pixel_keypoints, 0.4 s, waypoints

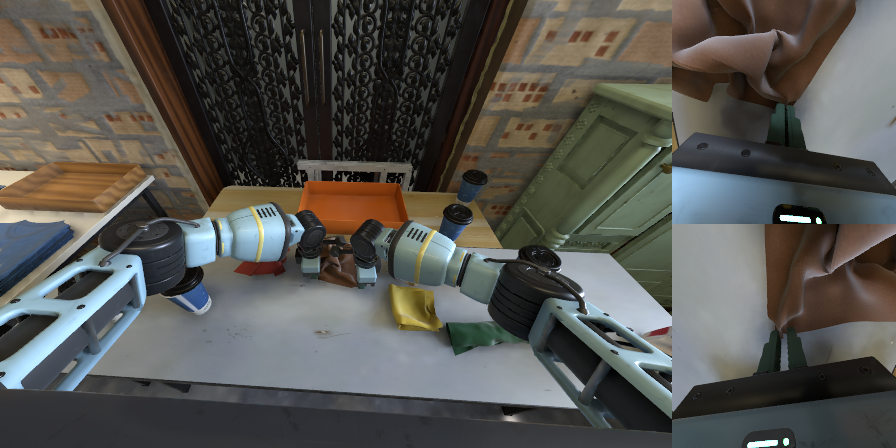R 79 180 691, 0 71 71, -2 -71 71, 11. L -68 157 704, 0 71 71, 2 71 -71, 2. Base. Head 3 45. Camera 630, 0 -71 -71

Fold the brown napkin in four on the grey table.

R528552502525591507524582497 L474538501477580496478567505 B500500500
